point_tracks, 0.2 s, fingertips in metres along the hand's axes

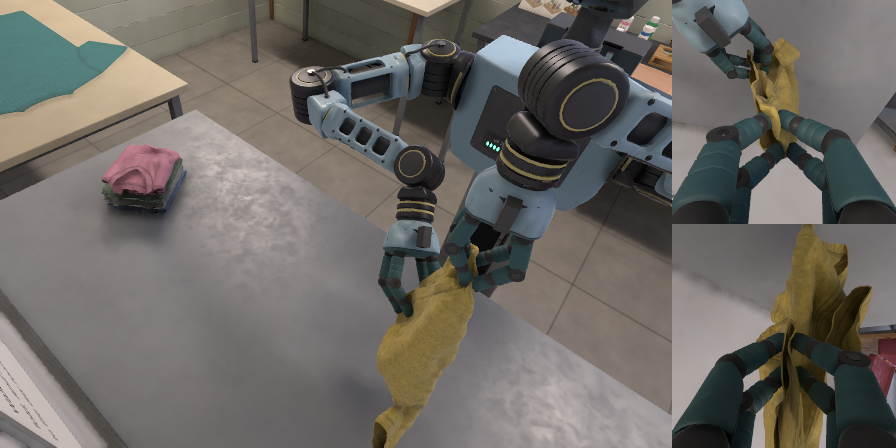R 108 129 649, -12 99 -11, 96 15 22, 0, tips 19 -3 131, 19 13 131, -19 14 131, -19 -2 132. L 165 53 494, -16 76 63, 88 39 -25, 0, tips 19 -2 128, 19 -10 133, -19 -4 131, -19 9 130. Base. Camera 787, 9 -67 -74
0: (412.2, 229.4, 0.662)
1: (398.3, 304.5, 0.647)
2: (410.1, 305.8, 0.651)
3 thumb: (0.019, -0.003, 0.131)
4 index: (0.019, 0.013, 0.131)
5 middle: (-0.019, 0.014, 0.131)
6 ring: (-0.019, -0.002, 0.132)
10: (517.2, 184.7, 0.418)
11: (481.8, 271.0, 0.491)
12: (465.5, 264.0, 0.496)
13 thumb: (0.019, -0.002, 0.128)
14 index: (0.019, -0.010, 0.133)
15 middle: (-0.019, -0.004, 0.131)
16 ring: (-0.019, 0.009, 0.130)
base: (0.000, 0.000, 0.000)

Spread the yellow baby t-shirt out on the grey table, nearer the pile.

0: (404.7, 220.4, 0.652)
1: (391.5, 296.4, 0.645)
2: (403.2, 297.1, 0.651)
3 thumb: (0.019, 0.034, 0.096)
4 index: (0.019, -0.038, 0.077)
5 middle: (-0.019, -0.038, 0.076)
6 ring: (-0.019, 0.046, 0.070)
10: (519.5, 185.6, 0.416)
11: (482.7, 271.7, 0.490)
12: (467.1, 263.1, 0.497)
13 thumb: (0.018, -0.035, 0.097)
14 index: (0.019, 0.042, 0.072)
15 middle: (-0.019, 0.043, 0.073)
16 ring: (-0.019, -0.039, 0.077)
